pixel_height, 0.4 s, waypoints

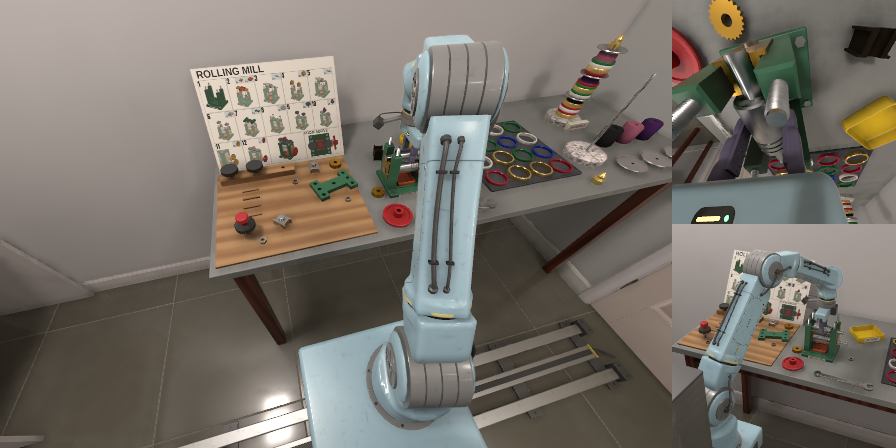R 204 446 640, 0 100 0, -24 0 97, 37. Base. Camera 556, 0 78 63, 100 0 0

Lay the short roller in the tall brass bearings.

R405149108500500500463
